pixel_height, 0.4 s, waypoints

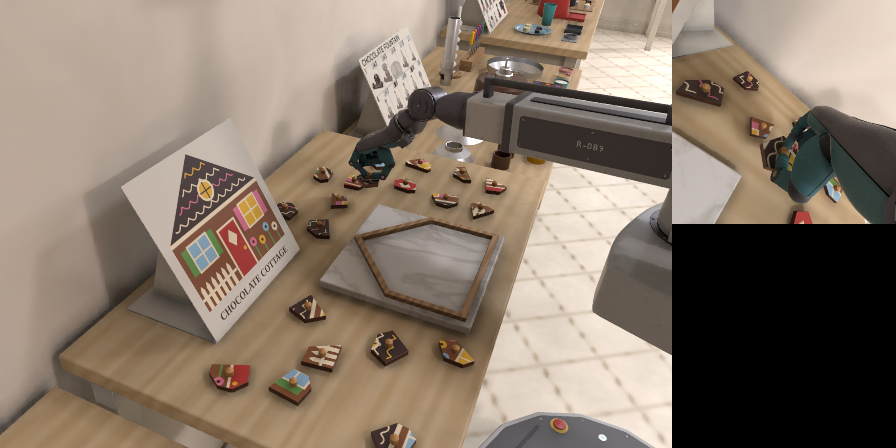R 101 656 1183, 0 100 1, -90 0 43, 0, tips 18 36 104, 19 58 104, 7 32 71, -8 29 65, -17 31 56. Base. Camera 721, 2 55 83, 100 -4 0

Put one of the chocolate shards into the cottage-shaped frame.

R380198064498425500501t500504497i501494497m500500500r500500499l501500501
